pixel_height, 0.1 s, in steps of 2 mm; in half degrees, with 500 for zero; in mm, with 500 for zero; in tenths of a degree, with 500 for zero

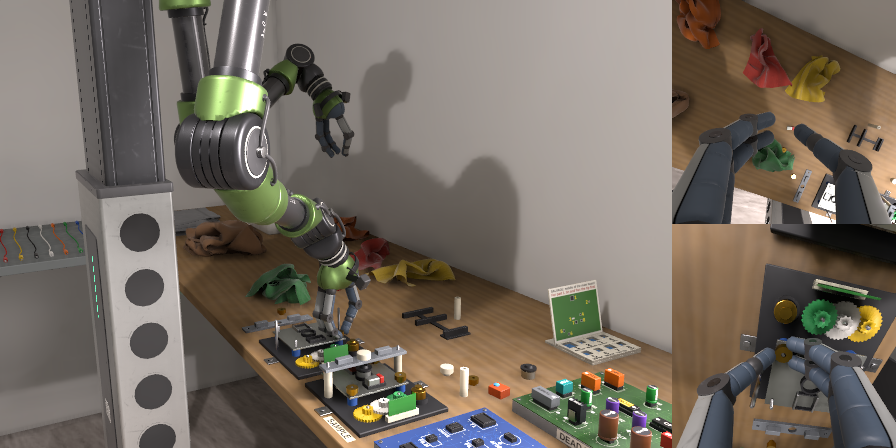R -4 488 1221, -1 100 0, -72 -1 -70, 12, tips 0 -18 145, 12 11 146, -12 11 146. L 4 189 1677, 22 96 17, 70 -3 -71, 20, tips 0 20 146, 12 -18 147, -12 -18 147. Base. Camera 1330, 0 22 98, 100 2 0

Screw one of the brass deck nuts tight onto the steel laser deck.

R338328421500544500488t500512495i500493497m500493497 L338149570500500500499t500500500i500500500m500500500 B500500500
